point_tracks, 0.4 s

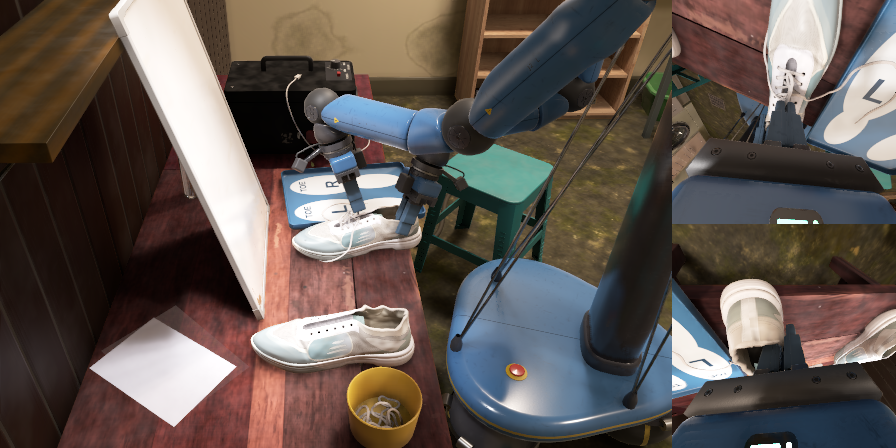R 141 8 1275, -34 89 29, 34 41 -85, 9. L 46 -41 1268, 33 87 36, -12 -34 93, 2. Base. Camera 825, 1 -80 -60
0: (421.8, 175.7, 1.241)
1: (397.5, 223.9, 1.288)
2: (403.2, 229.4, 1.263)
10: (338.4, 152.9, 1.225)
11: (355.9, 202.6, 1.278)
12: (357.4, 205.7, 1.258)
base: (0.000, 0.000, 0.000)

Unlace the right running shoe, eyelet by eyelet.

0: (422.0, 177.3, 1.243)
1: (398.5, 226.1, 1.286)
2: (402.5, 229.9, 1.269)
10: (350.8, 148.4, 1.158)
11: (356.1, 198.7, 1.230)
12: (358.5, 204.1, 1.210)
